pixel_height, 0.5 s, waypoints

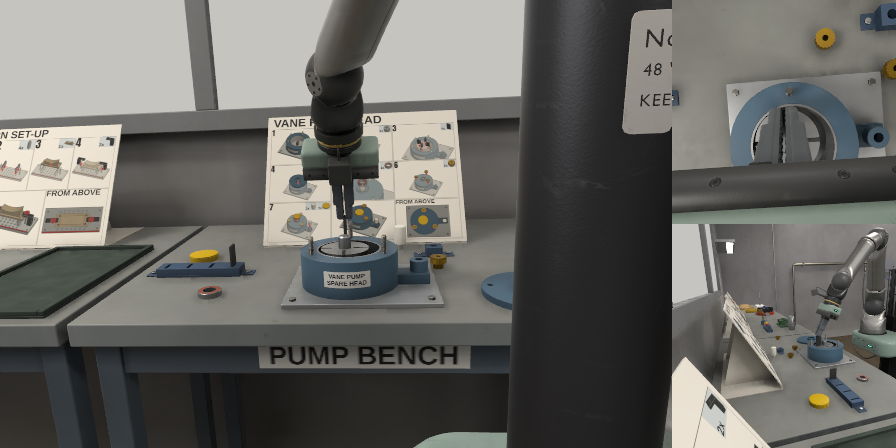R 7 154 766, 3 90 43, 100 0 -7, 3. Camera 272, -1 22 97, 100 4 0

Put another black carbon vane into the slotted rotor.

R344225092500500500497
